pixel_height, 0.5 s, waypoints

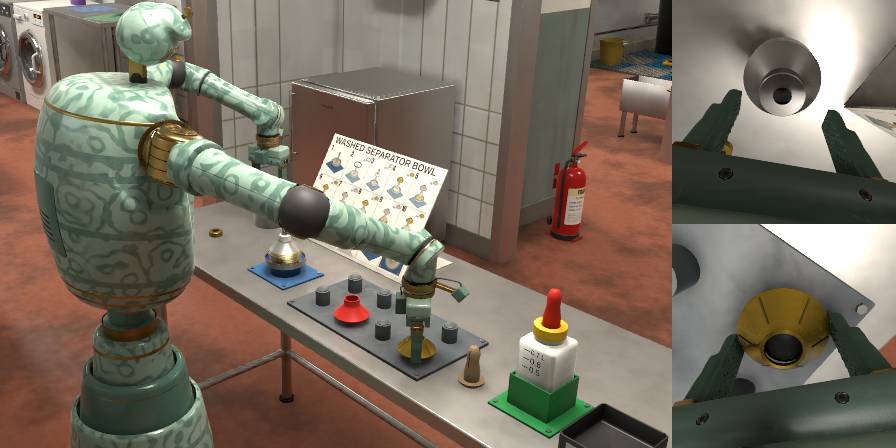R 172 848 1426, 0 100 1, -9 1 -100, 79. L -181 767 2159, 1 100 0, 86 0 -52, 75. Base. Camera 873, 0 38 93, 100 -1 0

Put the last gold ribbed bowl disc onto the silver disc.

R404297115501500500490 L269185107500499500500 B500500500
